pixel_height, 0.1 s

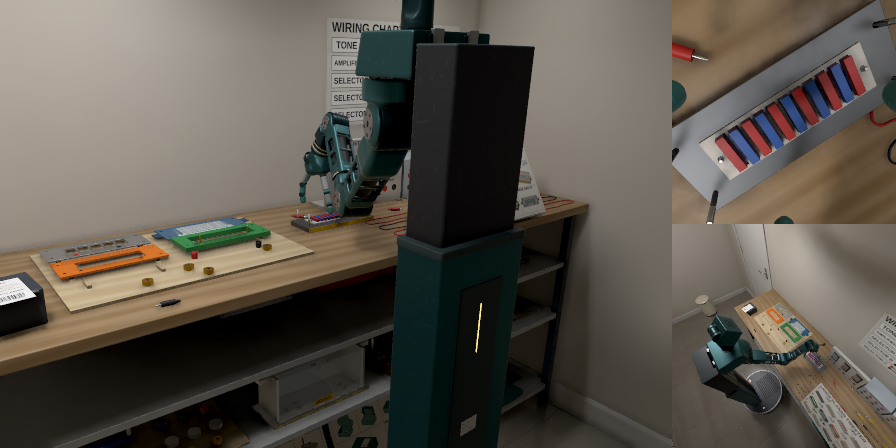R -20 423 1640, 19 97 15, 91 -11 -39, 146, tips 0 -81 153, 70 41 153, -70 41 153. Base. Camera 503, 1 29 96, 100 -2 0

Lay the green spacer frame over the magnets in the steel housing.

R310200080495491503499t500500500i500500500m500500500
